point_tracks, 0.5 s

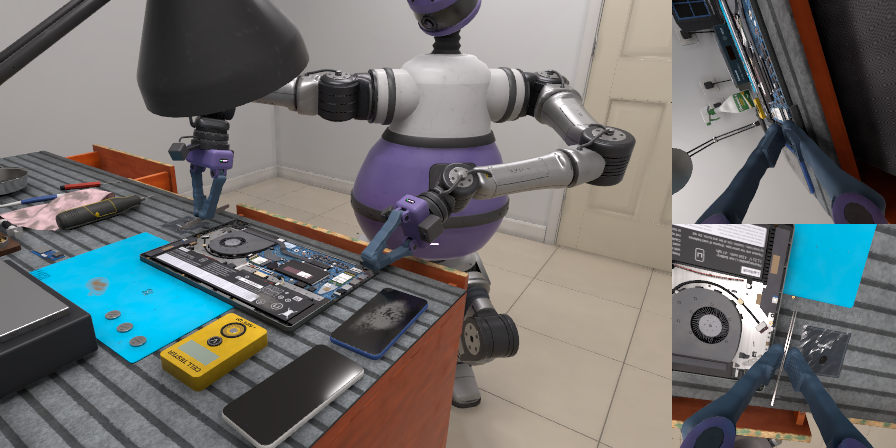R -251 -24 907, -15 97 21, -76 -25 60, 3. L 58 56 761, -73 57 -38, 30 76 58, 0. Camera 1126, 1 -92 -38
0: (209.1, 147.4, 0.882)
1: (206.9, 211.8, 0.901)
2: (199.8, 209.0, 0.914)
10: (420.8, 215.8, 0.807)
11: (372.9, 262.7, 0.767)
12: (369.8, 253.7, 0.755)

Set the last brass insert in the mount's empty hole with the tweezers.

0: (206.9, 153.6, 0.890)
1: (207.0, 217.5, 0.907)
2: (197.7, 214.7, 0.921)
10: (420.8, 217.8, 0.807)
11: (373.3, 265.2, 0.767)
12: (370.1, 256.2, 0.756)
